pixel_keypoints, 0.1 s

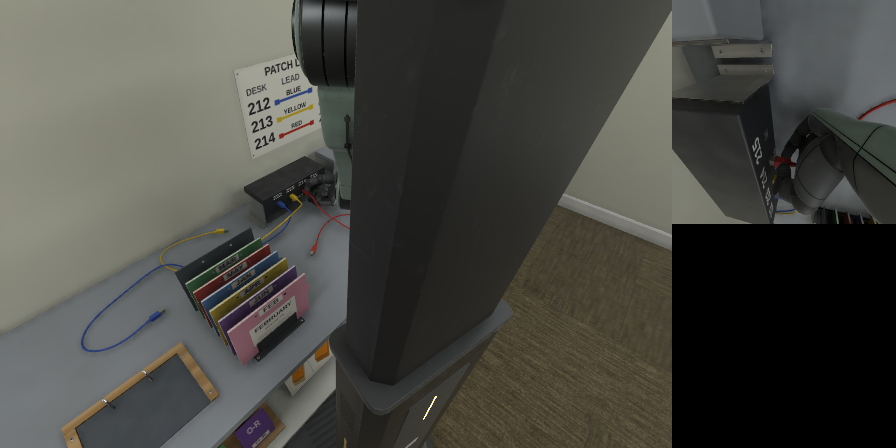R -111 -107 1129, -98 17 -7, 9 76 65, 0, tips 21 42 129, 24 67 131, 8 52 79, -13 50 71. Base. Camera 1552, 0 -74 -67

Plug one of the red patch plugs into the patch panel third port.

R499444502t504523487i504479486m500500499r500501498 B500500500
